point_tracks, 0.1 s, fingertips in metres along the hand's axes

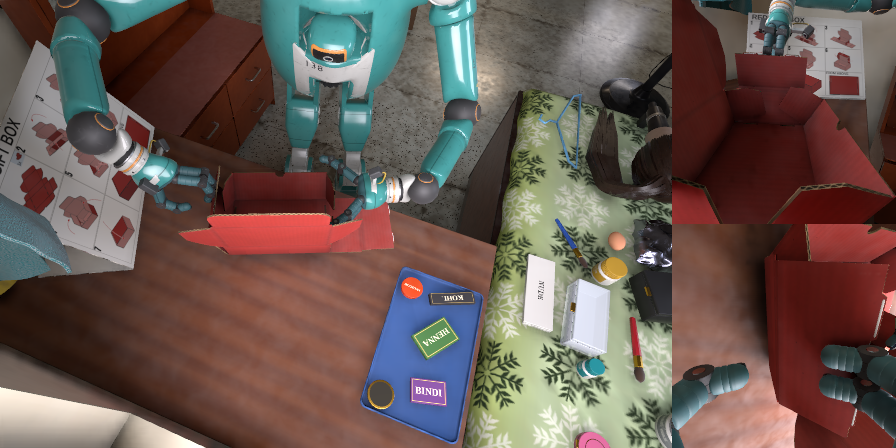R -288 -45 810, 53 46 71, 84 -35 -40, 49, tips 0 -33 130, 12 33 131, -12 32 131. L -34 -70 858, -100 5 -6, -7 -86 50, 126, tips 0 98 129, 12 -99 131, -12 -98 131. Base. Camera 796, 6 -51 -86
0: (150.3, 170.2, 0.725)
1: (188.6, 207.7, 0.824)
2: (211.3, 195.6, 0.796)
3 thumb: (0.000, -0.033, 0.130)
4 index: (0.012, 0.033, 0.131)
5 middle: (-0.012, 0.032, 0.131)
10: (372.6, 189.6, 0.865)
11: (318.2, 166.4, 0.895)
12: (321.6, 219.7, 0.821)
13 thumb: (0.000, 0.098, 0.129)
14 index: (0.012, -0.099, 0.131)
15 middle: (-0.012, -0.098, 0.131)
base: (0.000, 0.000, 0.000)

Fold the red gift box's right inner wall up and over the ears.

0: (150.1, 170.1, 0.724)
1: (188.4, 207.7, 0.823)
2: (211.0, 195.6, 0.796)
4 index: (0.012, 0.032, 0.131)
10: (372.2, 189.3, 0.877)
11: (318.6, 165.9, 0.905)
12: (321.9, 219.1, 0.834)
13 thumb: (0.000, 0.095, 0.131)
15 middle: (-0.012, -0.097, 0.132)
